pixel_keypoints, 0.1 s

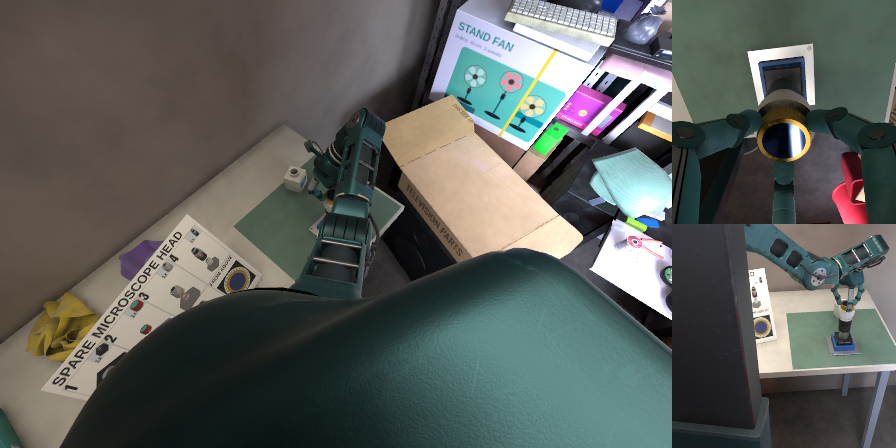R -6 -80 844, 0 46 89, 98 -19 10, 43, tips 0 -30 153, 26 15 153, -25 15 153. Base. Camera 915, 0 -46 -89

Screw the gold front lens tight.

R496414500488454505505456496t500510496i486492494m513492494 B500500500
